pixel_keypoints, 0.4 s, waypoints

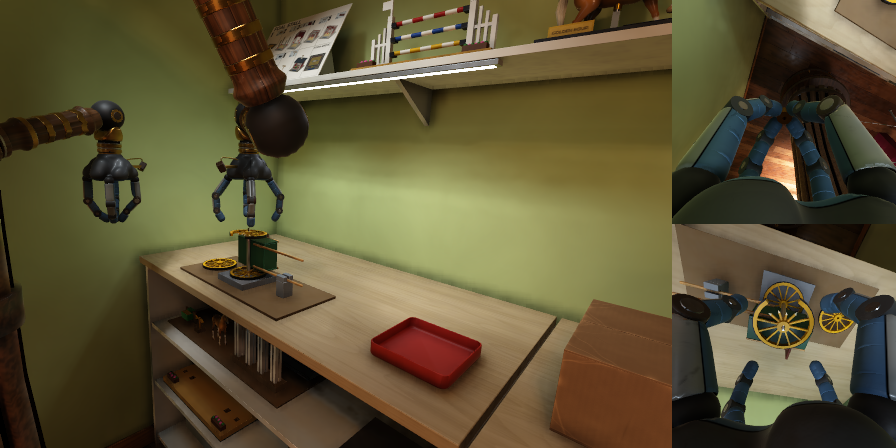R -256 -24 1054, -5 98 19, -30 -20 93, 131, tips 0 -76 179, 75 0 179, 0 75 179, -75 0 179. L -644 -21 1041, -5 98 19, 90 -4 44, 16, tips 0 19 178, 18 1 177, 0 -17 177, -18 1 177. Base. Camera 1185, 5 -98 -19

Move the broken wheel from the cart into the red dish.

R413440504415510500411493507t500500500i500500500m500500500r500500500 L276426500283488497274488503t500491495i488500494m500512493r512500494 B500500500
